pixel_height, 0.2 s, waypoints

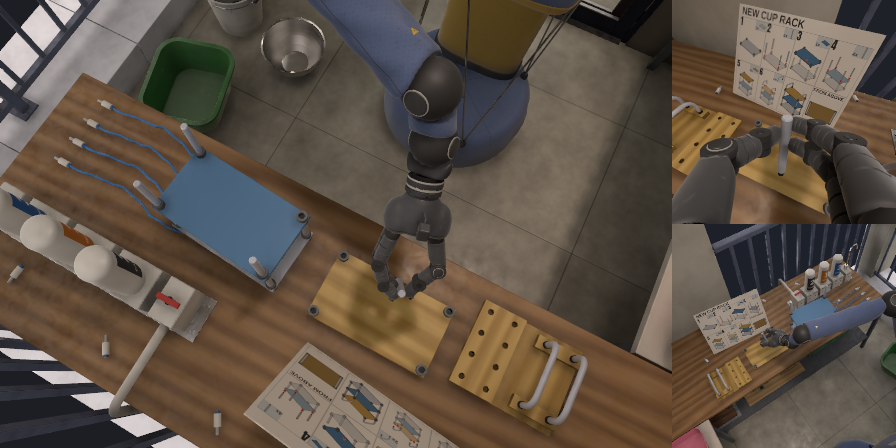R 116 883 146, -13 64 -75, -99 -1 17, 6, tips 0 -14 175, 15 15 178, -15 16 178. Base. Camera 1112, 0 96 28, 100 0 0

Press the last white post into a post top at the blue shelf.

R379266242501504500494t500530483i500476488m500475488 B500500500
